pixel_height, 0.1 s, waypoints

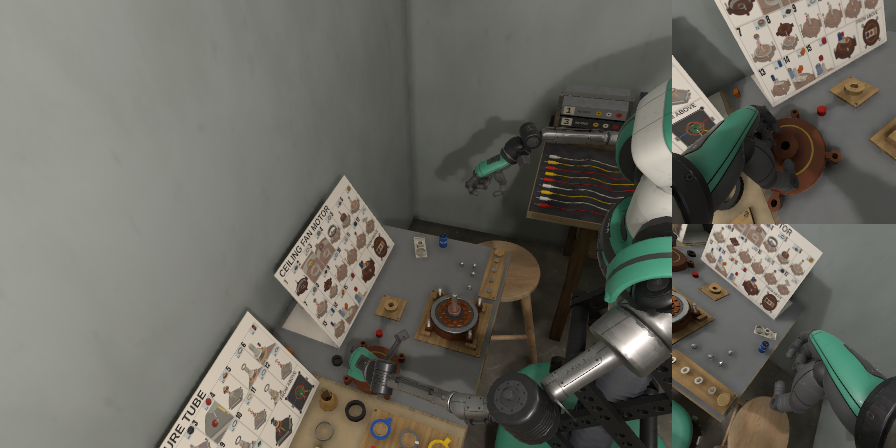R 309 1048 1127, -4 99 -17, -97 0 23, 24, tips 16 20 107, 16 74 108, 6 44 74, -10 40 66, -22 39 60. L -57 1197 682, 25 92 29, 79 -2 -62, 30, tips 16 -16 107, 16 -78 107, 6 -44 75, -10 -40 66, -22 -39 60. Base. Camera 1235, -9 70 71, 99 13 0

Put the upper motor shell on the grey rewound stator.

R484196188500498500499t500500500i500500500m500500500r500501500l501500500 L374366014t500500500i500500500m500500500r500499500l501500500 B500500500
